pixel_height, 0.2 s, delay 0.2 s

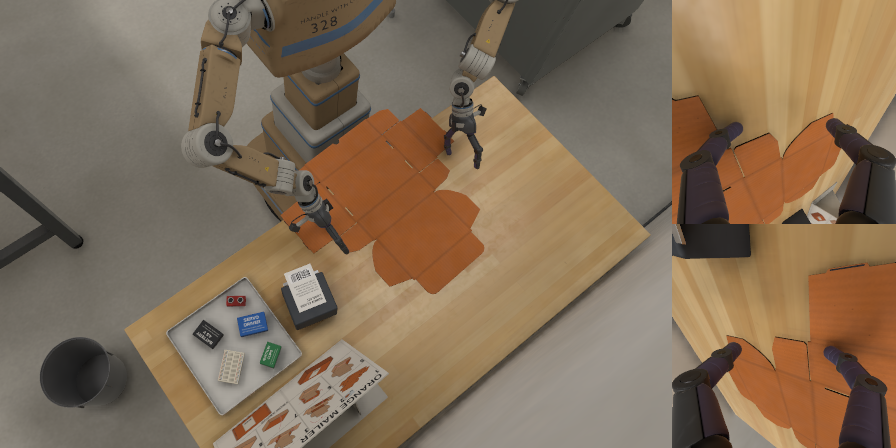R 42 1568 540, 45 83 -33, -39 51 77, 93, tips 0 -56 146, 0 54 147. L 414 1570 796, 15 84 -53, 57 -51 -64, 94, tips 0 56 146, 0 -55 147. Base. Camera 1613, 2 94 35, 100 -3 0

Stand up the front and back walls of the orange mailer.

R335237043500500500513t500500500i500512498 L450152055499488500501t500501500i500499500 B500500500
